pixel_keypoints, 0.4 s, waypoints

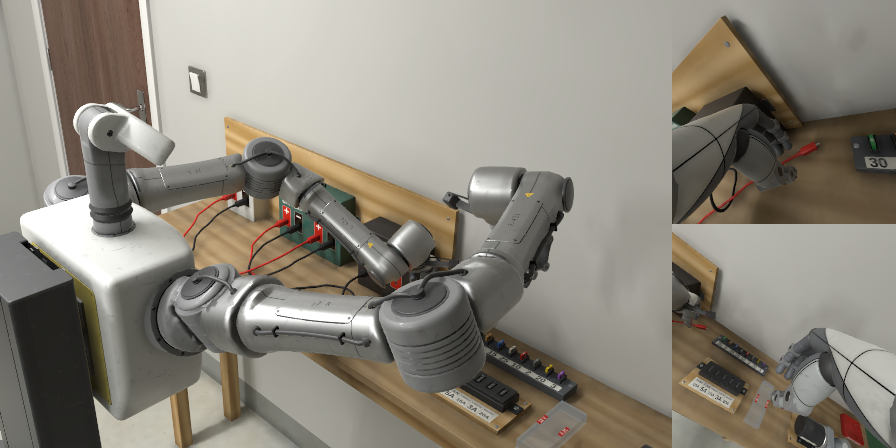R 303 97 1269, -1 89 46, 72 -31 62, 25, tips 15 30 134, 26 71 135, 7 71 135, -11 44 71. L 202 171 1690, 4 88 47, -24 46 -85, 26, tips 15 -30 134, 25 -72 135, 6 -72 135, -11 -43 71. Base. Camera 1859, 1 -89 -45

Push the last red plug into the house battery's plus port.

R685490500t500499500i500500501m500500500r500500500 L597556515594632513598614516t500501500i500500501m500500500r500500500 B500500500
